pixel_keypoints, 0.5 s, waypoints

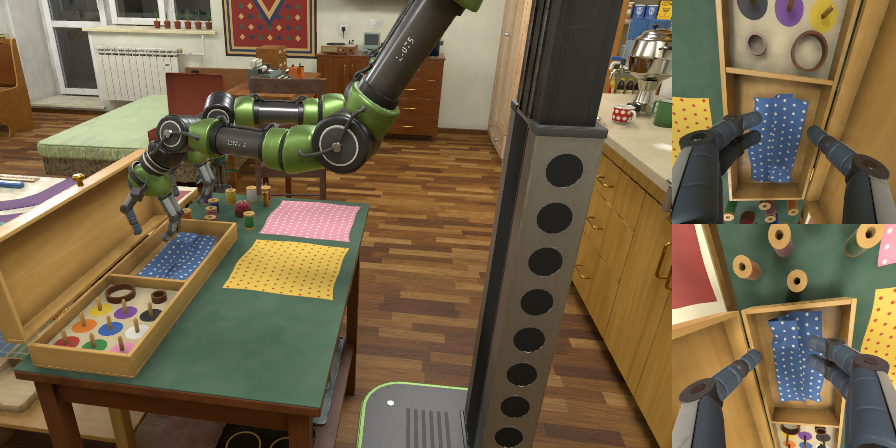R -372 -77 1279, -15 89 43, 97 20 -9, 50, tips 0 -34 145, 12 33 146, -12 33 147. L -394 14 1089, -11 90 43, -99 -15 6, 49, tips 0 34 145, 12 -32 146, -12 -33 147. Base. Camera 1371, 1 -91 -42

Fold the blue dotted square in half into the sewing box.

R358404507350468506370473507t500513497i500490498m500490498 L323446519315521518339525518t500487497i500510499m500510499 B500500500
